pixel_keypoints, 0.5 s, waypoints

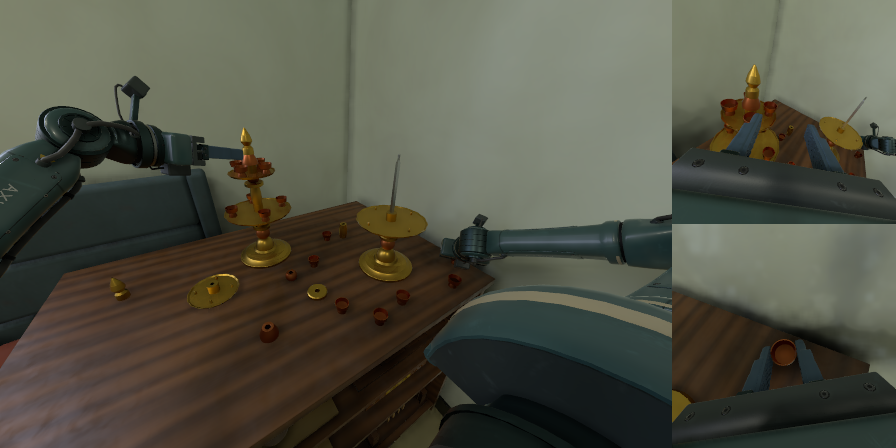R 368 100 683, 30 28 91, 92 19 -35, 32. L -229 -147 464, 52 -18 84, 85 24 -48, 60. Base. Head -39 29. Camera 440, 0 -88 -48

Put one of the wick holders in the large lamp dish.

R631525477617536473624538489 L321383500 B500500500 E499500
